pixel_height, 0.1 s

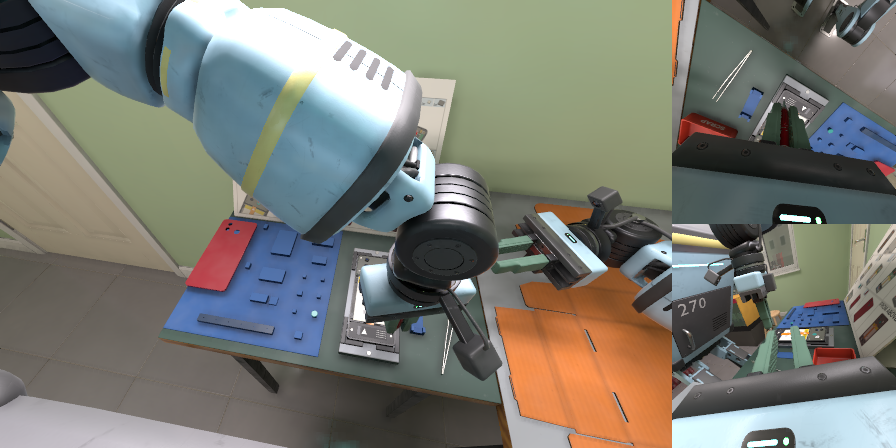R 239 326 220, -98 0 -18, -18 0 98, 20. L 85 363 138, 0 100 0, -99 0 -13, 10. Base. Head 9 49. Camera 438, 0 75 66, 100 0 0

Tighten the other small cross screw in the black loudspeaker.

R496257111500500500500 L395323067500514500490 B500500500
